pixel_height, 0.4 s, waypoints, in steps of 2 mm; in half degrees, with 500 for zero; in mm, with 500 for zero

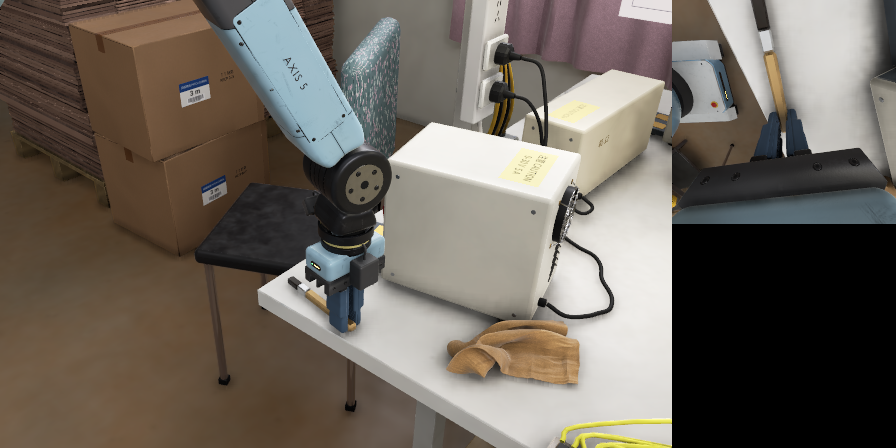R 10 561 657, -1 100 0, 77 0 64, 12. Camera 1335, 0 53 85, 100 0 0

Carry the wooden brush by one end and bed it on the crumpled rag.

R353299404502495499488
